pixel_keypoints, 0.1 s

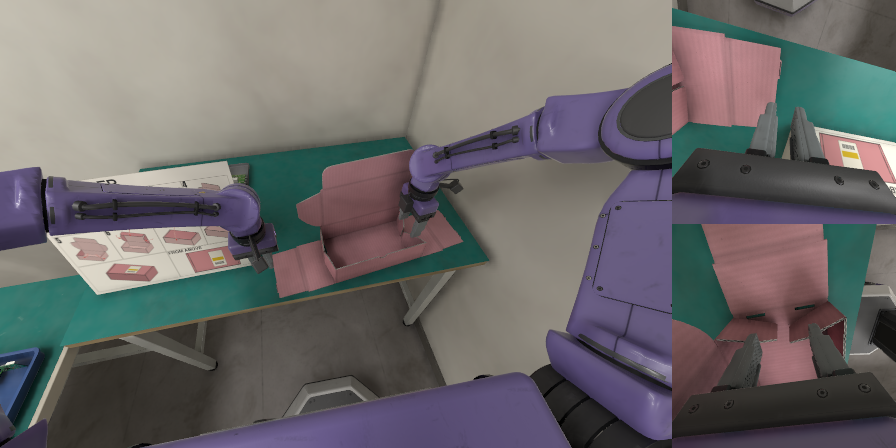R 210 0 693, 1 62 78, 32 74 -59, 57. L -181 98 611, 0 62 78, -96 21 -16, 20. Base. Head -9 52. Camera 1423, 0 -62 -78

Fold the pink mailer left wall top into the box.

R582456512565487506577514514 L414520518419563514434557516 B500500500
